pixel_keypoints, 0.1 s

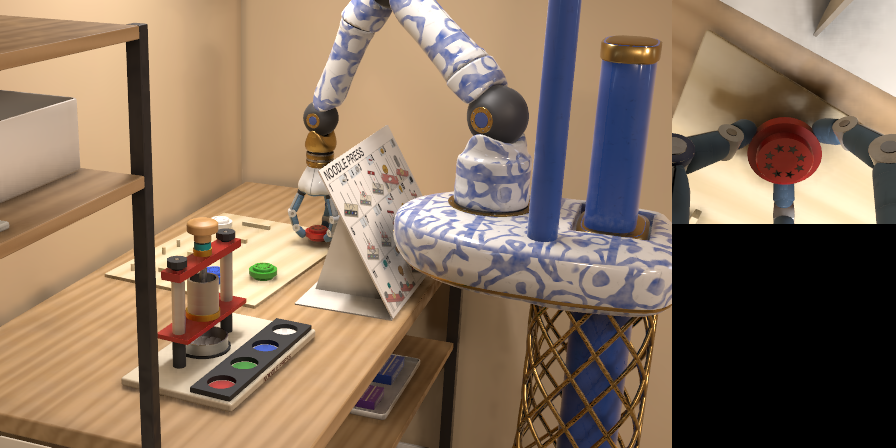R -38 15 2152, -2 95 32, -39 29 -87, 50, tips 0 -32 146, 28 16 146, -30 17 146. Base. Camera 725, 3 -95 -31

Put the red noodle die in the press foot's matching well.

R483410496487484493477495499t500510497i486492495m513493495 B500500500
